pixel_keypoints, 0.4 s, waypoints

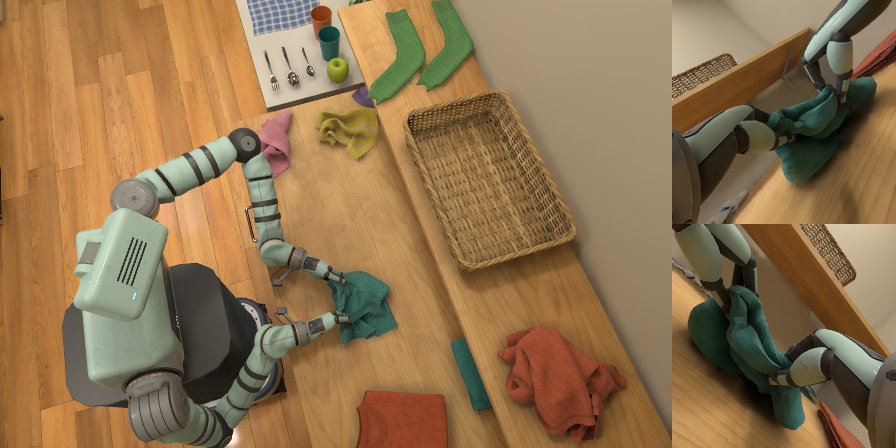R 24 253 1279, 67 9 74, 69 -45 -57, 2, tips 13 29 106, 18 44 106, 4 44 106. L 9 158 1319, 70 47 54, -64 6 77, 0, tips 23 -50 101, 17 -66 106, 4 -37 105. Base. Camera 2130, -4 -38 -93

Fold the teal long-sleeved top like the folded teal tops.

R469642512499640511502638514t505541478i496475487m500486492 L464556510493583511498583512t494478485i501515497m502511492 B500500500
